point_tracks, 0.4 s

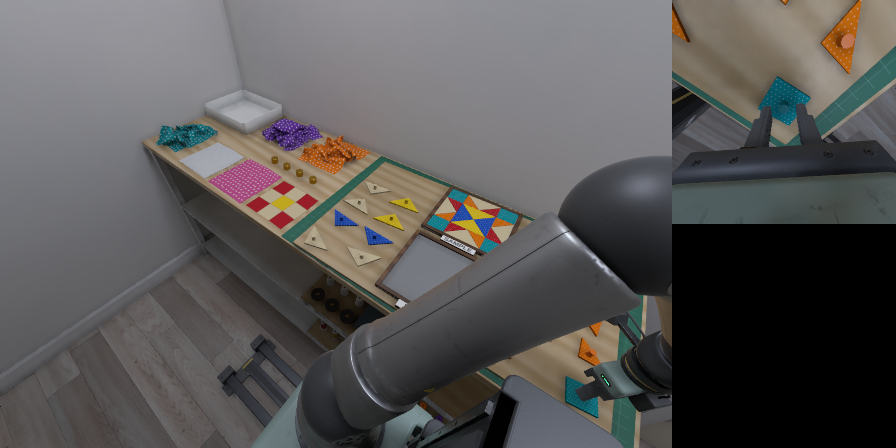R 495 323 542, 0 69 73, 99 -9 9, 30. Base. Camera 1486, 0 -69 -72
0: (642.3, 372.0, 0.455)
1: (581.0, 393.0, 0.540)
2: (604.6, 389.3, 0.545)
base: (0.000, 0.000, 0.000)

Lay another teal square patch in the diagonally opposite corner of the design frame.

0: (634.5, 374.7, 0.467)
1: (575.8, 394.9, 0.552)
2: (598.9, 391.2, 0.556)
